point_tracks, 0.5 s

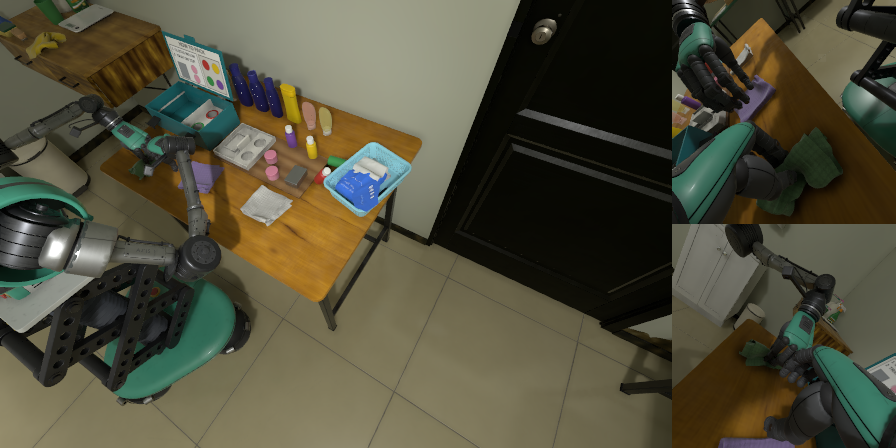R -564 -205 1031, -21 32 92, -80 -60 2, 55, tips 15 11 124, 21 82 125, 4 82 125, -12 82 122, -27 85 109. L -689 -233 1120, 0 49 87, -88 -41 23, 1, tips 17 -39 125, 21 -56 127, 4 -54 126, -13 -48 122, -28 -49 109. Base. Camera 1528, -7 -51 -86
0: (153.7, 141.0, 0.920)
1: (174.4, 168.1, 1.030)
2: (156.6, 154.7, 1.031)
3: (0.015, 0.011, 0.124)
4: (0.021, 0.082, 0.125)
5: (0.004, 0.082, 0.125)
6: (-0.012, 0.082, 0.122)
7: (-0.027, 0.085, 0.109)
10: (125.0, 134.1, 1.015)
11: (142.6, 157.5, 1.123)
12: (146.9, 159.6, 1.118)
13: (0.017, -0.039, 0.125)
14: (0.021, -0.056, 0.127)
15: (0.004, -0.054, 0.126)
16: (-0.013, -0.048, 0.122)
17: (-0.028, -0.049, 0.109)
base: (0.000, 0.000, 0.000)

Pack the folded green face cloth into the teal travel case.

0: (153.7, 141.0, 0.920)
1: (174.5, 168.2, 1.030)
2: (156.6, 154.7, 1.032)
4: (0.021, 0.081, 0.125)
7: (-0.027, 0.084, 0.109)
10: (123.2, 134.3, 1.026)
11: (142.5, 158.2, 1.132)
12: (146.3, 160.0, 1.126)
13: (0.019, -0.074, 0.106)
14: (0.020, -0.033, 0.117)
15: (0.005, -0.043, 0.120)
16: (-0.012, -0.048, 0.121)
